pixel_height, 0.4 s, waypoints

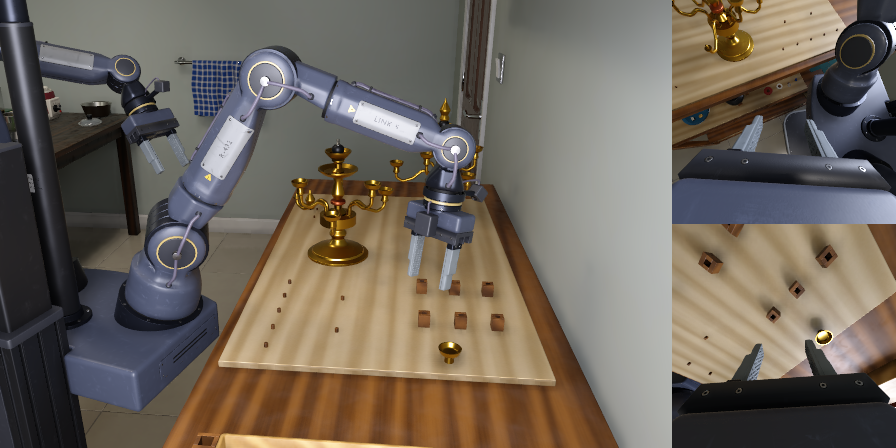R 160 458 940, -13 99 -11, 67 0 -75, 60. L -361 359 1293, 48 82 -32, -56 0 -83, 60. Base. Camera 581, 0 36 93, 100 0 0

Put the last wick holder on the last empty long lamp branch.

R455319084492463506500 L170163222 B500500500
